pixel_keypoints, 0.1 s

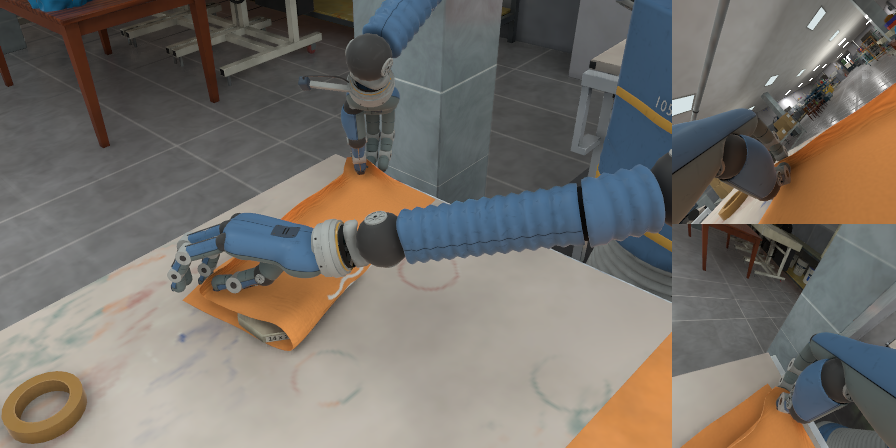R 54 -132 1387, 0 86 52, 15 -51 85, 0, tips 27 74 196, 37 93 200, 7 88 198, -22 83 193. L -194 112 1084, -56 67 49, 80 59 11, 10, tips 34 -87 187, 38 -108 202, 7 -138 199, -22 -139 194. Camera 737, -6 -82 -58

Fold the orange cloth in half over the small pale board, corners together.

R519335506518415506520409505t502522491i499483494m501495498r500499500 L412522506388601505378592507t501496498i500511497m500500500r500500500
